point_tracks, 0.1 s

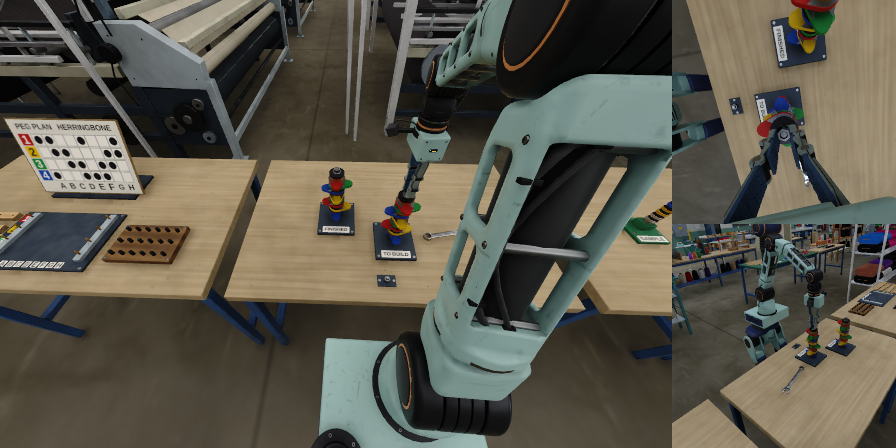R 210 -102 645, 0 63 78, -6 -78 62, 18. Base. Camera 1542, 0 -62 -78
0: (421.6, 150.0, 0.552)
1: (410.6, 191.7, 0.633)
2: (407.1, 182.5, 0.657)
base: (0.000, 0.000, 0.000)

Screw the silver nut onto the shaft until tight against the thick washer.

0: (421.2, 150.0, 0.552)
1: (407.3, 190.6, 0.636)
2: (410.2, 183.4, 0.655)
